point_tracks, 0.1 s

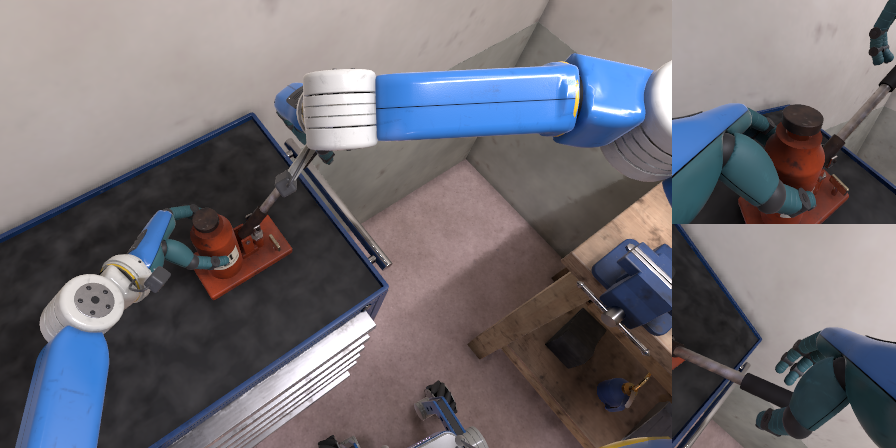R -33 -120 649, 18 29 94, -58 -74 34, 47, tips 15 12 124, 24 77 124, 4 72 125. L -189 22 700, 66 8 74, 35 84 -41, 54, tips 17 -8 125, 22 -76 125, 5 -77 125. Camera 748, 5 -45 -89
0: (289.0, 92.2, 0.536)
1: (325.4, 155.3, 0.637)
2: (299.2, 123.4, 0.660)
3: (0.015, 0.012, 0.124)
4: (0.024, 0.077, 0.124)
5: (0.004, 0.072, 0.125)
10: (136.1, 232.1, 0.611)
11: (218.8, 258.4, 0.685)
12: (207.3, 217.3, 0.715)
13: (0.017, -0.008, 0.125)
14: (0.022, -0.076, 0.125)
15: (0.005, -0.077, 0.125)

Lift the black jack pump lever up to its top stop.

0: (288.5, 92.4, 0.538)
1: (323.7, 153.9, 0.640)
2: (299.9, 125.0, 0.661)
3: (0.015, 0.019, 0.124)
4: (0.021, 0.075, 0.125)
5: (0.004, 0.074, 0.125)
10: (136.3, 233.7, 0.615)
11: (217.3, 255.8, 0.692)
12: (208.3, 222.9, 0.716)
13: (0.014, -0.039, 0.120)
14: (0.021, -0.058, 0.121)
15: (0.005, -0.068, 0.123)
